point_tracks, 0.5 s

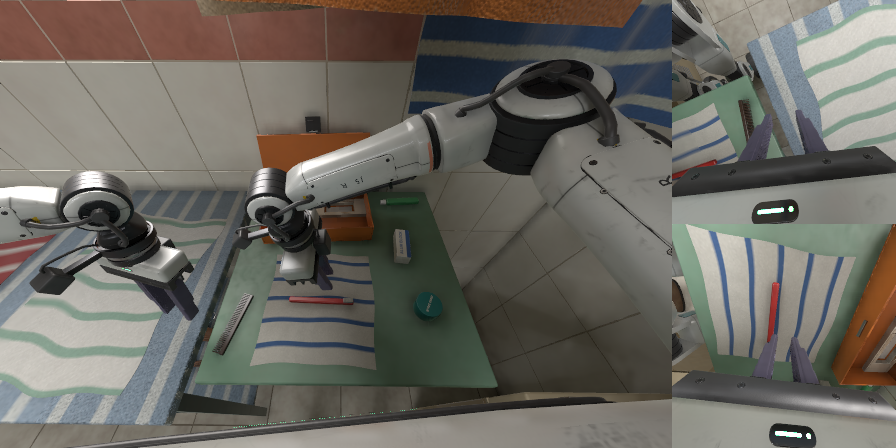R -21 120 495, 25 60 76, 3 -79 61, 24. L -315 170 450, -5 77 63, -97 -19 16, 44. Base. Head -4 49. Camera 520, 0 -66 -75
0: (306.7, 249.4, 0.404)
1: (324.9, 286.7, 0.482)
2: (326.0, 267.9, 0.509)
10: (149.9, 269.4, 0.374)
11: (165.0, 303.7, 0.455)
12: (192.1, 311.7, 0.445)
base: (0.000, 0.000, 0.000)
head: (-0.077, 0.852)

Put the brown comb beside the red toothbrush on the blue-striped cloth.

0: (355.0, 214.6, 0.447)
1: (359.4, 243.6, 0.547)
2: (358.2, 226.9, 0.565)
10: (207.6, 276.8, 0.390)
11: (212.3, 309.4, 0.470)
12: (239.6, 317.0, 0.460)
